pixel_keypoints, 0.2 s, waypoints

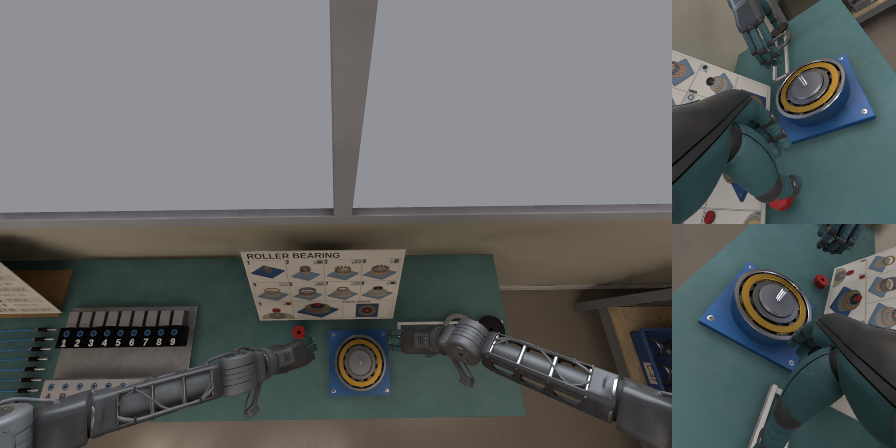R 219 342 842, 19 37 91, -98 1 20, 96, tips 15 -17 120, 21 113 120, 4 110 122, -12 113 118. L -102 363 815, 0 35 94, -95 29 -11, 30, tips 16 -24 124, 21 -70 126, 4 -69 125, -13 -70 122. Base. Head 0 69. Camera 1000, 0 -36 -93

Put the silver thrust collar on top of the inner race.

R594667511613683496570664514t501495498i500502499m500506497r500503499 L452699500451699500466692499t499500500i500500500m500500500r500500500 B500500500
